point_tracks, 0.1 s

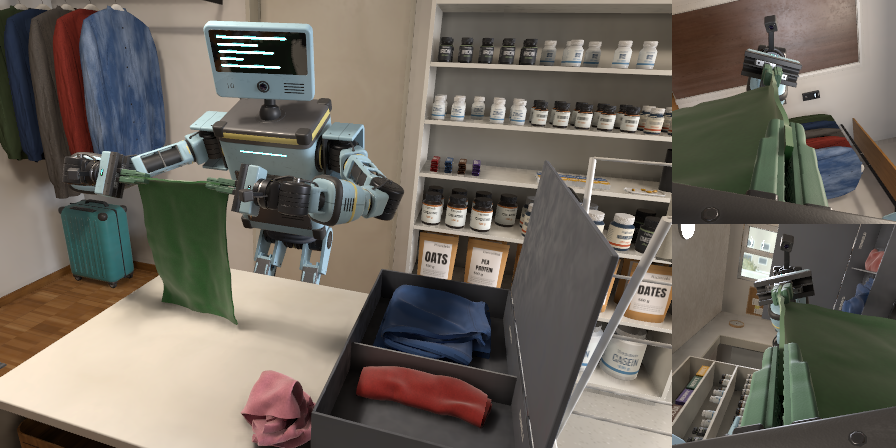R -480 -114 1096, 95 12 -29, -15 99 -8, 3. L -290 -95 1034, -95 -18 26, 20 -98 4, 3. Base. Camera 1467, 4 -94 -35
0: (104.2, 173.2, 1.131)
1: (143.3, 172.8, 1.097)
2: (141.6, 181.8, 1.095)
10: (257.8, 191.0, 1.004)
11: (212.8, 178.0, 1.035)
12: (210.7, 187.5, 1.034)
base: (0.000, 0.000, 0.000)

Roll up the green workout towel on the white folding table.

0: (102.6, 174.4, 1.127)
1: (141.1, 174.1, 1.090)
2: (140.5, 182.4, 1.091)
10: (256.3, 191.8, 0.997)
11: (210.7, 179.1, 1.027)
12: (209.5, 187.8, 1.029)
